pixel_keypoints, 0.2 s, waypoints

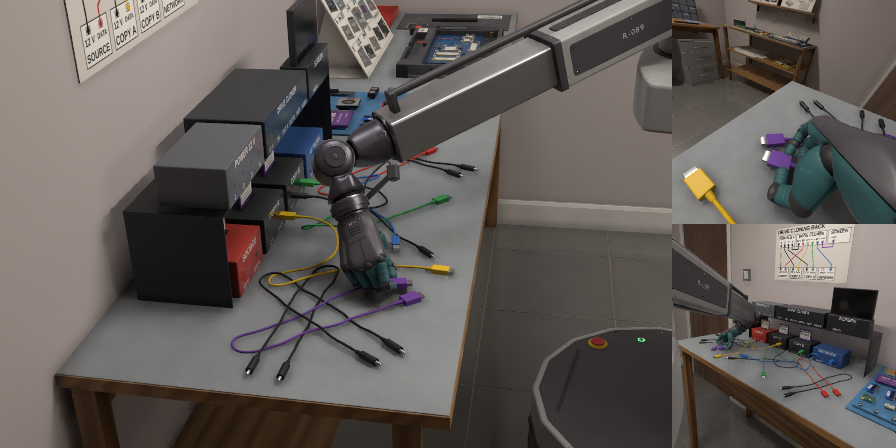R 96 104 1478, 46 78 42, -5 49 -87, 2, tips 18 33 103, 19 65 103, 6 35 84, -8 31 76, -18 32 68. Base. Camera 777, -4 -89 -46

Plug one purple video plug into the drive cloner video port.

R522489504556571500555579503t501511495i501490495m500498496r500499496l502500496 B500500500
